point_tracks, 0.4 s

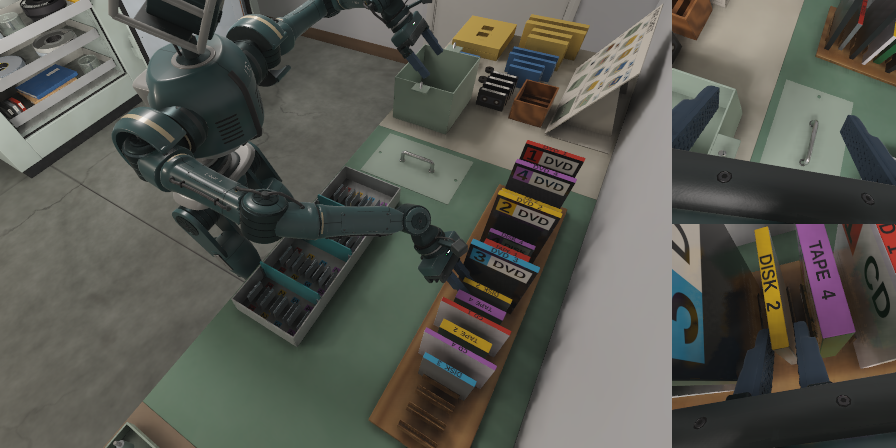R 289 139 877, 64 71 29, -55 69 -47, 20. L 258 -441 1067, 68 64 35, -43 74 -52, 110. Base. Camera 892, -7 -60 -79
0: (434.8, 247.8, 0.842)
1: (468.8, 278.8, 0.886)
2: (461.7, 292.3, 0.867)
10: (402.7, 23.6, 1.026)
11: (422.8, 72.9, 1.033)
12: (437.5, 47.8, 1.101)
base: (0.000, 0.000, 0.000)

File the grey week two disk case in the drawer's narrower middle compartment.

0: (434.8, 247.8, 0.842)
1: (467.1, 282.0, 0.881)
2: (463.5, 288.8, 0.872)
10: (402.6, 23.6, 1.026)
11: (422.7, 72.9, 1.033)
12: (437.5, 47.7, 1.101)
